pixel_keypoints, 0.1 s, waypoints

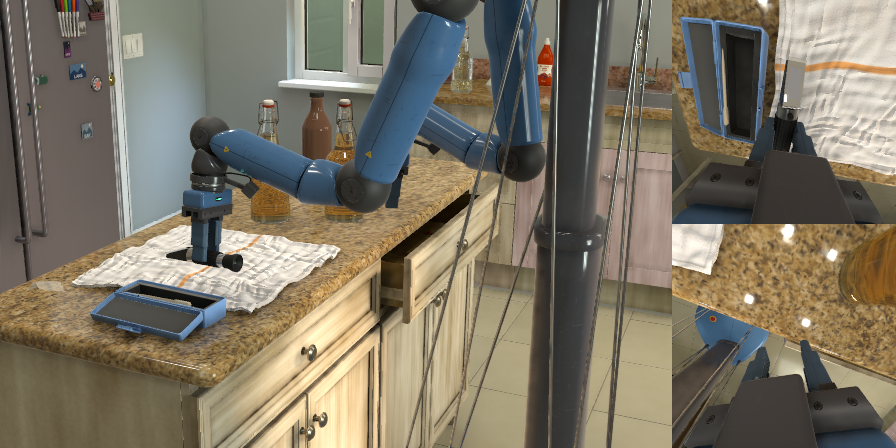R 123 -58 2157, -9 94 33, -15 -34 93, 46. L -248 55 1781, -6 98 18, 49 -12 86, 28. Base. Camera 1579, 0 -96 -29

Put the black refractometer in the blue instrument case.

R558386500555468500549455500 L346460470346555462339558475 B500500500
